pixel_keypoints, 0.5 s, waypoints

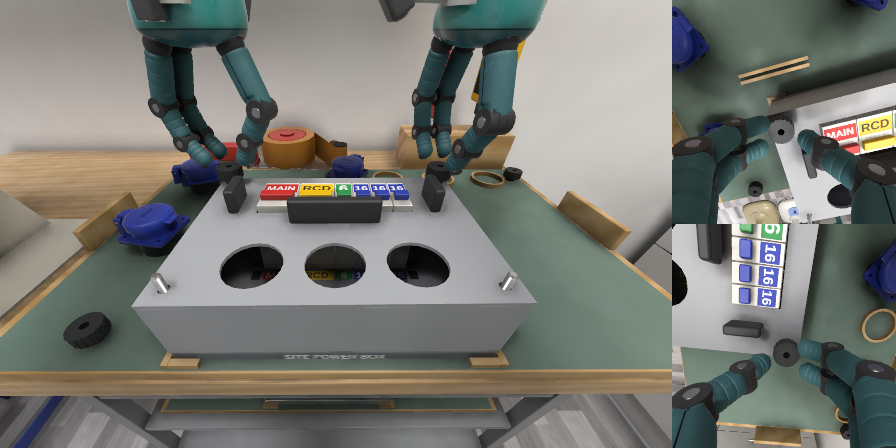R 111 -74 256, 0 79 61, -17 -60 78, 23, tips 0 -20 145, 12 20 146, -12 21 147. L -111 -75 257, 0 79 61, 95 18 -24, 24, tips 0 21 145, 12 -20 146, -12 -21 146. Base. Head 0 37. Camera 217, 0 -80 -60

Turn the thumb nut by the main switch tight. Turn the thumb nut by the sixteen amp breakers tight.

R654147502626388552595383452t500509499i500492499m500491498 L348149507405380561374391448t500495500i500505499m500505499 B500500500 E500499
